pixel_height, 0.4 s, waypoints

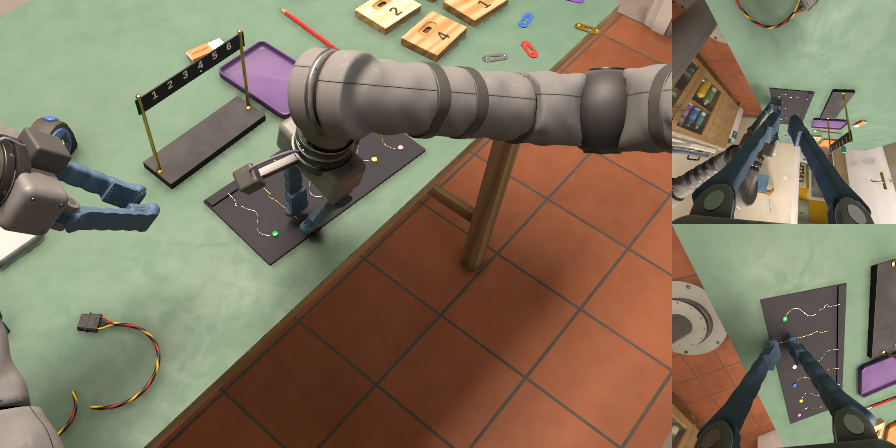R -32 717 549, -15 98 16, -66 -22 72, 13. L -202 583 452, 52 77 38, -59 0 81, 14. Camera 748, 1 80 60, 100 -1 0

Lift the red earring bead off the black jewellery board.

R313219031498500498500
